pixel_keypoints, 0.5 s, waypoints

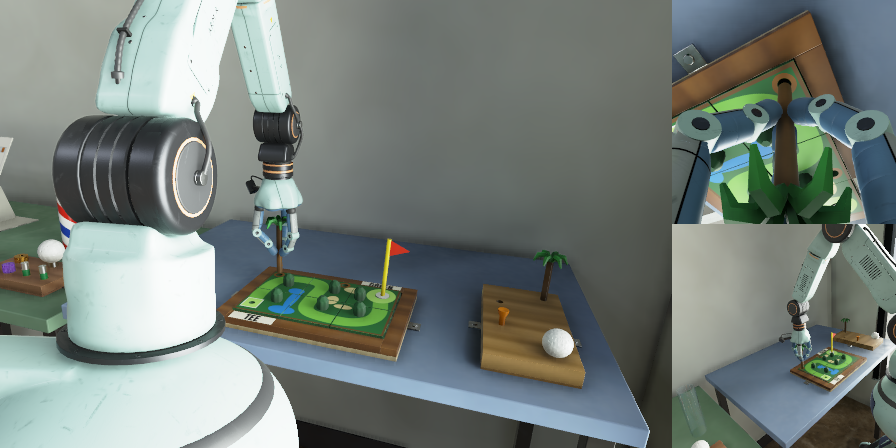R -117 50 942, -2 96 29, 96 -6 27, 6, tips 0 -10 146, 10 6 146, -9 6 146. Base. Camera 410, 4 -96 -29

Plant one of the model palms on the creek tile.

R442456503438541504448540502t501514492i482491489m518490489 B500500500
